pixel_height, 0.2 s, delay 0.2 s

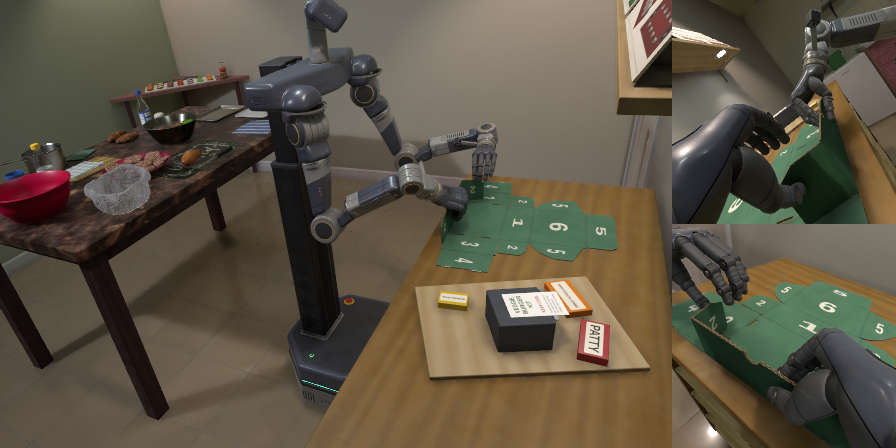R 289 702 1296, 14 86 49, 99 -9 -13, 0, tips 20 36 123, 21 49 125, 5 45 123, -11 42 119, -28 49 110. L 389 671 1418, -22 74 -63, 24 67 70, 50, tips 15 -14 124, 21 -79 125, 4 -80 125, -12 -80 122, -27 -82 109. Base. Camera 752, -5 48 87, 99 11 0

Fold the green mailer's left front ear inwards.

R453211040500500502500t501535480i497479489m500493496r500500500l500500500 L474184081500500500499t499500500i500500500m500500500r500500500l500500500
